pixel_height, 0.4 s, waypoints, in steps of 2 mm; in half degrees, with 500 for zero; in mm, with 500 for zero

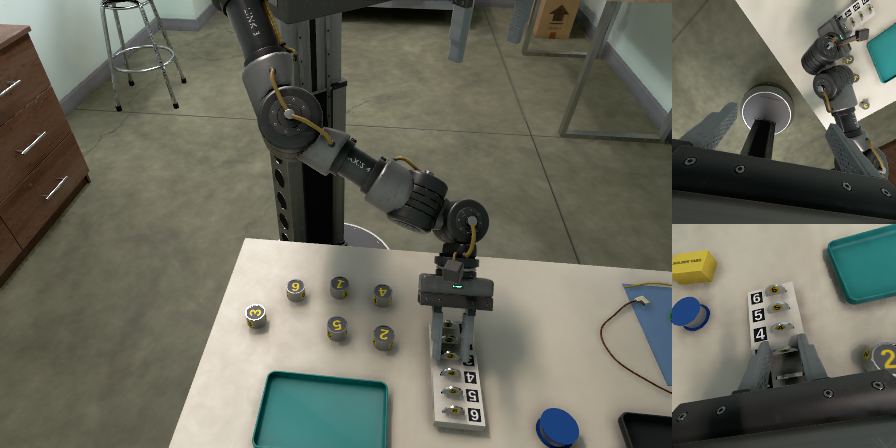R 183 649 401, -8 70 -71, -99 0 11, 33. L 216 256 659, 0 100 0, -83 0 -56, 110. Camera 1483, 0 68 73, 100 0 0

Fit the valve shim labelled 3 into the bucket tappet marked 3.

R450351418500500500495 L486042613
